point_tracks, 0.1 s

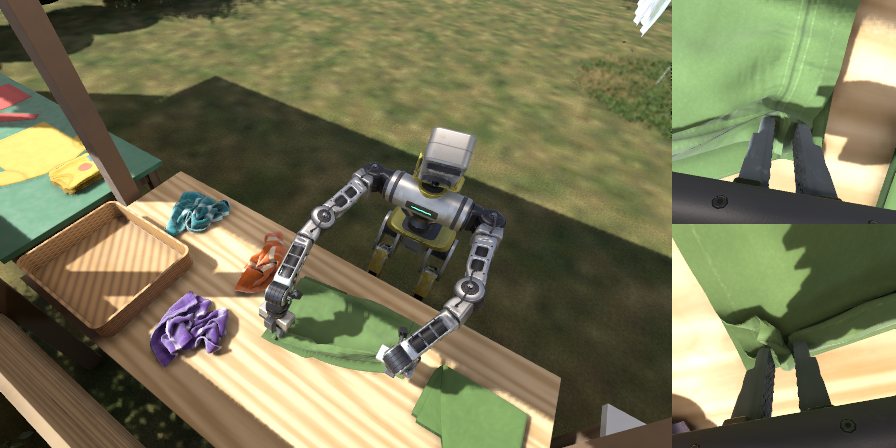R -199 361 1133, -13 74 66, 85 43 -32, 18. L 189 447 1089, 13 41 91, 85 43 -31, 18. Base. Camera 1936, 6 -66 -75
0: (276.1, 310.0, 1.054)
1: (271.2, 327.4, 1.139)
2: (280.3, 333.4, 1.127)
10: (394.9, 360.0, 0.980)
11: (399.0, 364.7, 1.083)
12: (388.4, 358.2, 1.095)
base: (0.000, 0.000, 0.000)

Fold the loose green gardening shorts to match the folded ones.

0: (275.2, 310.0, 1.055)
1: (267.9, 326.1, 1.142)
2: (281.2, 335.0, 1.125)
10: (395.5, 361.2, 0.978)
11: (400.9, 366.6, 1.080)
12: (387.8, 358.5, 1.094)
